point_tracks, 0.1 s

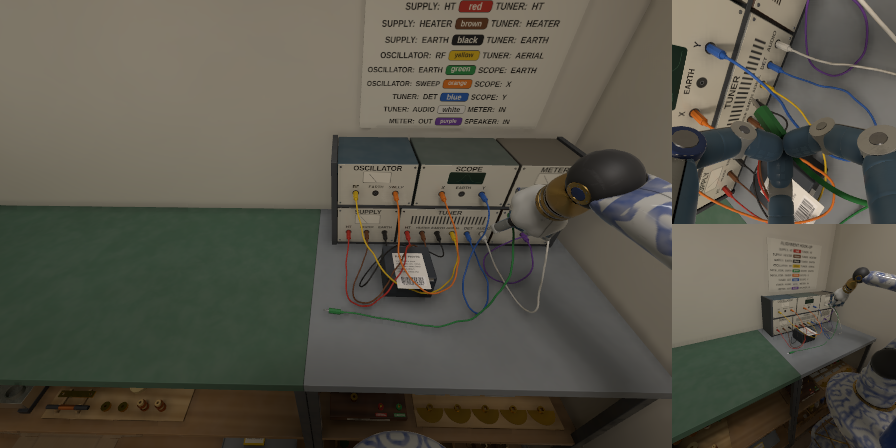R 357 -1 616, 11 21 97, -15 97 -19, 2, tips 0 -10 131, 9 3 133, -7 1 133. Base. Head 1 39. Camera 622, 0 -78 -63
0: (543.1, 207.1, 0.499)
1: (510.6, 217.3, 0.618)
2: (510.3, 227.7, 0.614)
3: (0.000, -0.010, 0.131)
4: (0.009, 0.003, 0.133)
5: (-0.007, 0.001, 0.133)
base: (0.000, 0.000, 0.000)
head: (0.020, 0.680)

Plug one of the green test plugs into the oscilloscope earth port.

0: (522.3, 197.8, 0.535)
1: (490.0, 208.2, 0.655)
2: (490.4, 217.3, 0.651)
3: (0.000, -0.002, 0.126)
4: (-0.007, -0.004, 0.121)
5: (0.010, -0.006, 0.119)
head: (0.020, 0.682)
